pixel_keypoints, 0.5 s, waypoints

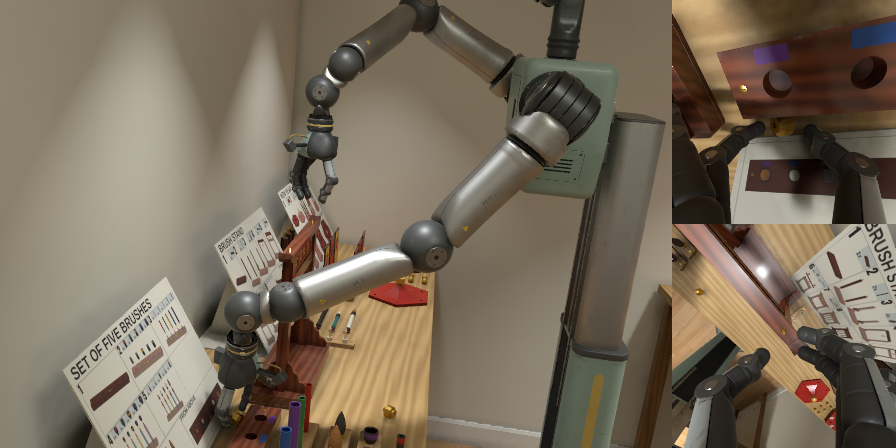R -48 -70 1596, -8 97 25, -72 -23 66, 30, tips 0 -25 145, 23 23 147, 0 23 147, -23 102 129. L -198 369 1355, -14 90 42, -40 34 -85, 41, tips 0 30 145, 23 -103 129, 0 -28 147, -23 -103 129. Base. Camera 743, 9 -96 -25

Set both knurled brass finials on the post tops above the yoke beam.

R482377500t500499500i500501500m500500500r500500500 L405704500392789502407766498t500500500i500500500m500500500r500500500 B500500500
